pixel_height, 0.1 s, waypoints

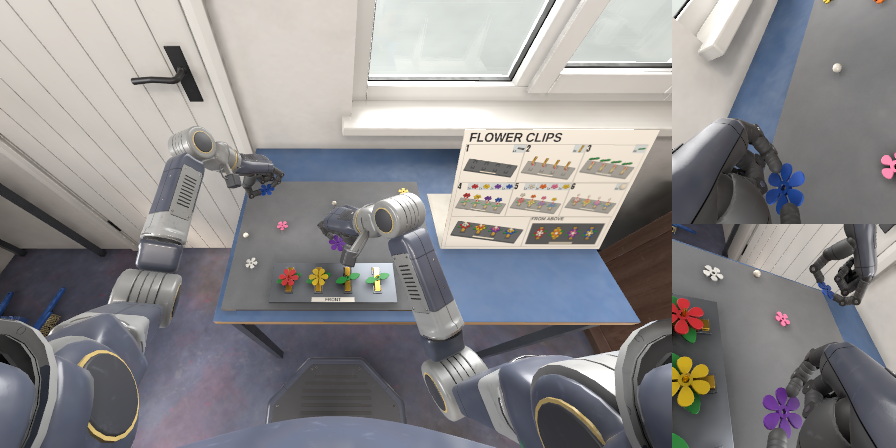R 6 569 322, 0 100 1, -78 -1 62, 19, tips 17 23 107, 17 69 108, 6 45 63, -10 42 56, -22 42 51. L -194 568 491, 0 100 0, -78 0 -62, 18, tips 17 -23 106, 18 -69 108, 7 -44 66, -10 -41 58, -21 -41 53. Base. Head 0 56. Camera 628, 0 83 56, 100 0 0

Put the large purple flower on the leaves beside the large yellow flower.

R343265050499488500485t499503498i501494498m500500500r500500500l500500500 L265190061500500500486t500498499i500505498m500500500r500500500l500500500 B500500500 E500500
